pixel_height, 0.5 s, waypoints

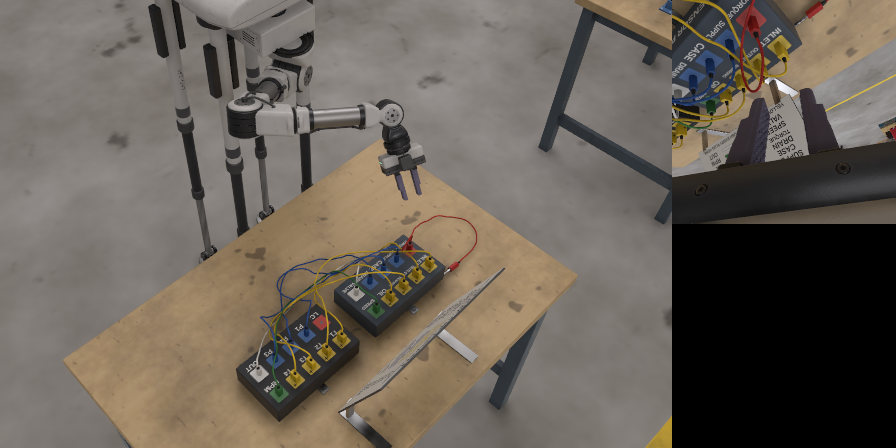R 217 1399 1265, 30 83 -46, 93 -15 34, 29. Base. Camera 1649, 1 77 64, 100 -1 0

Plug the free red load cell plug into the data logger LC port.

R429188264512574475500 B500500500
